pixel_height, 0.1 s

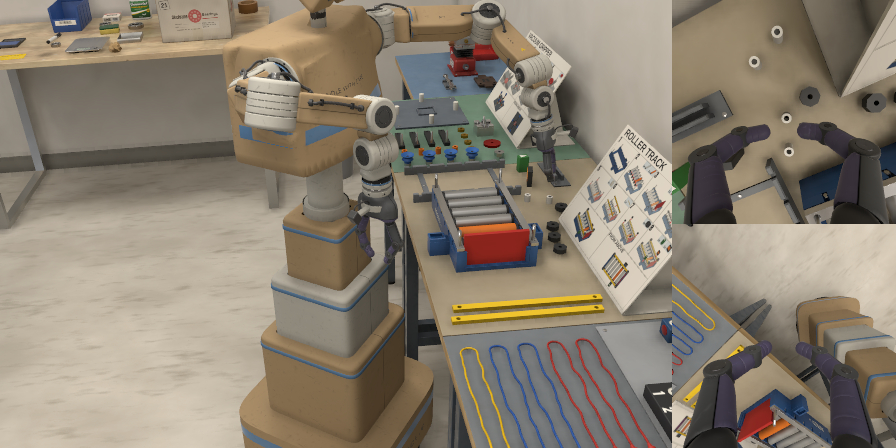R 46 810 1260, 0 100 0, -75 0 66, 27, tips 0 -22 146, 0 21 147. L 548 915 1776, 25 97 -8, -32 0 -95, 28, tips 0 22 130, 0 -22 130. Base. Camera 995, -3 50 86, 100 5 0

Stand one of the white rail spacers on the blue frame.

R378253186500500500501t500500500 L552178074500501500501i500500500 B500500500
